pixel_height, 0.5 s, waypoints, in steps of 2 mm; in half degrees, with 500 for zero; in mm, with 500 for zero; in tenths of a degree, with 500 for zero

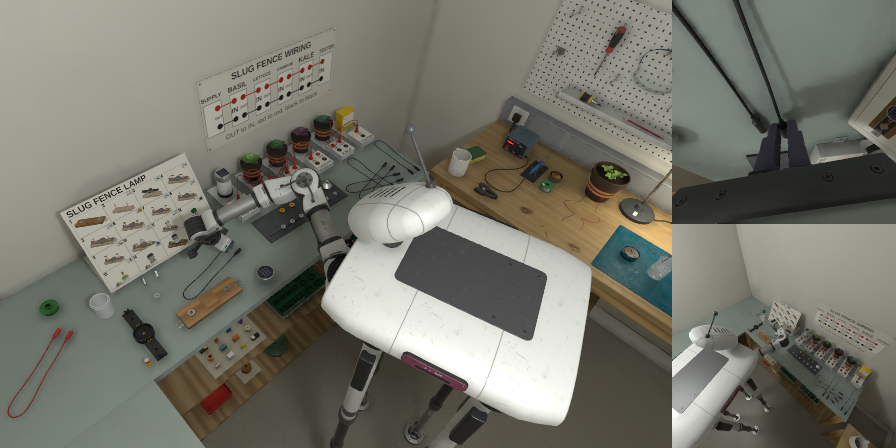R -269 1284 978, 28 87 41, -83 0 56, 10. Base. Camera 2166, 7 76 65, 100 -9 0

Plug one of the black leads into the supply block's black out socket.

R227233469479532518490 B500500500
